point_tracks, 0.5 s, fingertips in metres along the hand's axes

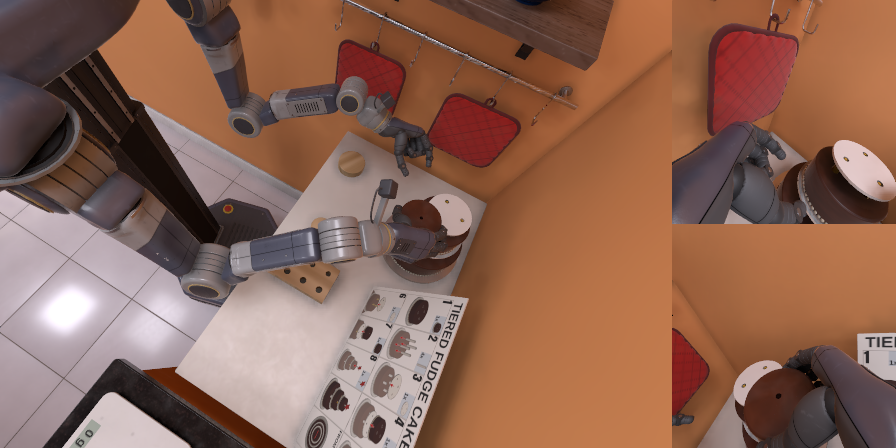R 178 -7 648, 33 -37 87, 87 48 -12, 84, tips 15 -4 124, 21 95 125, 4 96 125, -13 93 121, -28 92 108. L 207 -147 779, 30 92 25, -90 36 -26, 35, tips 15 -12 125, 15 -82 125, 6 -43 74, -10 -40 66, -21 -39 59. Base. Camera 851, 10 -39 -92
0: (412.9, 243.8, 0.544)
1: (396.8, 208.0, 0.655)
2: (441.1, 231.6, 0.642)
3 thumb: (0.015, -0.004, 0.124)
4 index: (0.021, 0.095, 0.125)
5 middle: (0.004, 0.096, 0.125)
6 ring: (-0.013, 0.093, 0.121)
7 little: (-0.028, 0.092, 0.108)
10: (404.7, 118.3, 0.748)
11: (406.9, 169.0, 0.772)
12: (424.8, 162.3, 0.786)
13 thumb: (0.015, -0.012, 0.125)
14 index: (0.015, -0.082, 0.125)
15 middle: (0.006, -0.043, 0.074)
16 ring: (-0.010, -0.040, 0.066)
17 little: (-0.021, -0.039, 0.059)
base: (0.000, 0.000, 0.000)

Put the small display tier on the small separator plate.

0: (461.5, 223.3, 0.565)
1: (441.4, 193.6, 0.675)
2: (478.8, 213.1, 0.664)
3 thumb: (0.015, 0.016, 0.125)
4 index: (0.021, 0.085, 0.126)
5 middle: (0.004, 0.089, 0.125)
6 ring: (-0.013, 0.090, 0.121)
7 little: (-0.027, 0.092, 0.108)
10: (404.6, 118.2, 0.749)
11: (406.8, 169.0, 0.772)
12: (424.8, 162.2, 0.786)
14 index: (0.015, -0.081, 0.125)
15 middle: (0.006, -0.043, 0.075)
